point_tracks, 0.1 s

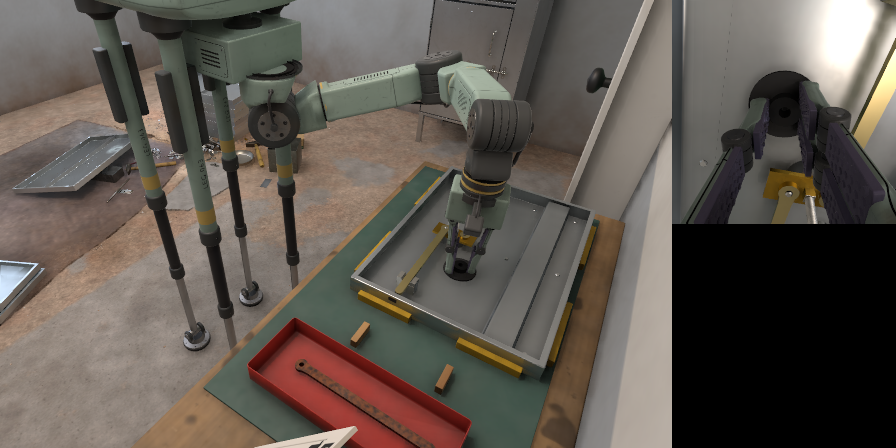R 214 61 736, -1 79 62, -94 -22 26, 21. Base. Camera 1346, 1 -79 -61
0: (476.6, 201.0, 0.662)
1: (473.9, 262.0, 0.731)
2: (449.2, 256.0, 0.742)
base: (0.000, 0.000, 0.000)

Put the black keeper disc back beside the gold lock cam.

0: (477.0, 199.3, 0.661)
1: (468.0, 259.1, 0.732)
2: (455.7, 256.2, 0.737)
